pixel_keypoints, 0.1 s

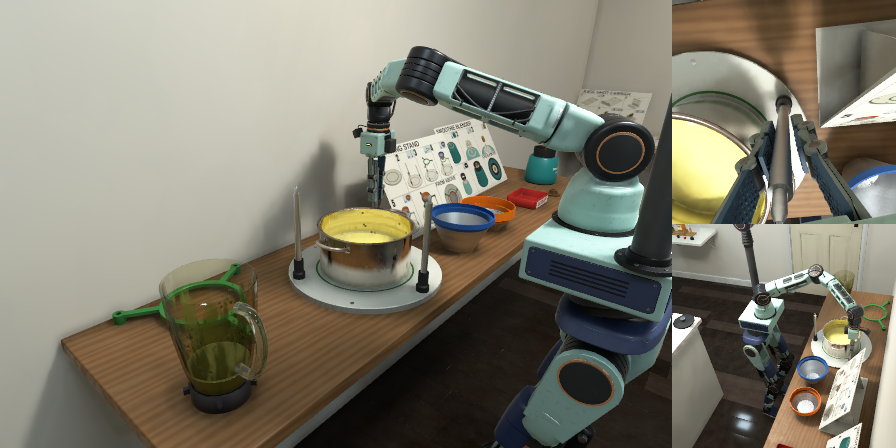R 116 -89 1332, -1 93 37, 56 -30 77, 21. Base. Camera 564, 0 -93 -37

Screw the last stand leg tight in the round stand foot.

R540393500534457497543451503 B500500500
